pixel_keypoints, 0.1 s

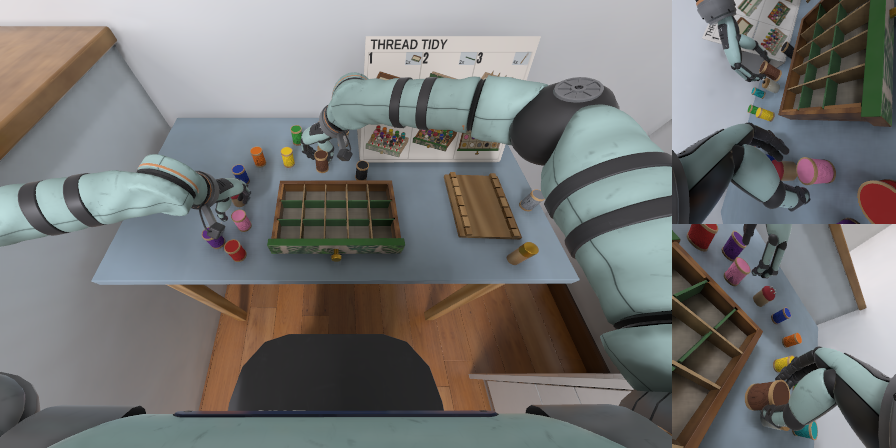R -39 -171 609, 15 31 94, -95 -23 22, 28, tips 13 17 104, 18 58 105, 4 58 105. L -230 -36 548, -26 45 86, -48 71 -52, 47, tips 13 -10 105, 18 -69 105, 4 -69 105. Base. Head 0 52. Camera 532, 0 -51 -86

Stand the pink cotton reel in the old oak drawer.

R487354456504409463492404461t501509498i500494498m500497499 L391426499386492496409460503t500500500i500500500m500500500
